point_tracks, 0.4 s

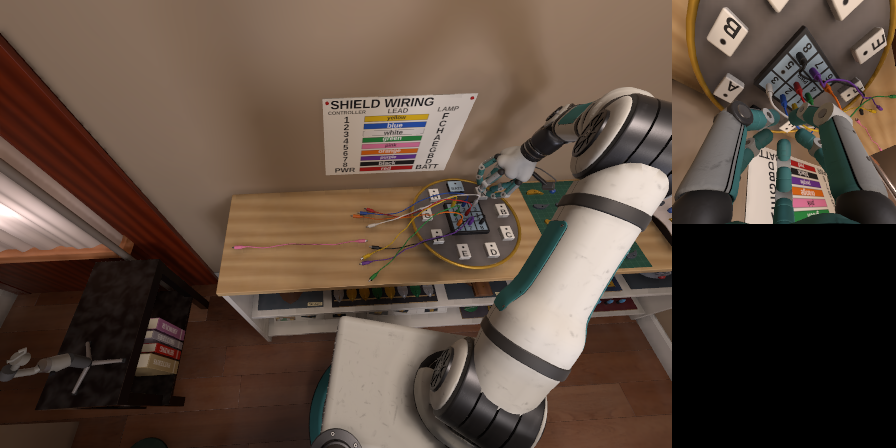R 453 -112 882, -30 46 84, -95 -23 -21, 28, tips 0 -22 146, 21 -6 146, 13 18 146, -13 18 146, -21 -6 146. Base. Camera 865, 0 -53 -85
0: (519.1, 159.9, 0.781)
1: (493.0, 187.6, 0.887)
2: (479.5, 183.4, 0.877)
3: (0.000, -0.022, 0.146)
4: (0.021, -0.006, 0.146)
5: (0.013, 0.018, 0.146)
6: (-0.013, 0.018, 0.146)
7: (-0.021, -0.006, 0.146)
base: (0.000, 0.000, 0.000)

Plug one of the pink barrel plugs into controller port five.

0: (476.9, 164.4, 0.767)
1: (462.0, 192.4, 0.872)
2: (446.0, 190.1, 0.867)
3: (0.000, -0.023, 0.147)
4: (0.022, -0.007, 0.146)
5: (0.014, 0.018, 0.146)
6: (-0.013, 0.018, 0.147)
7: (-0.021, -0.007, 0.146)
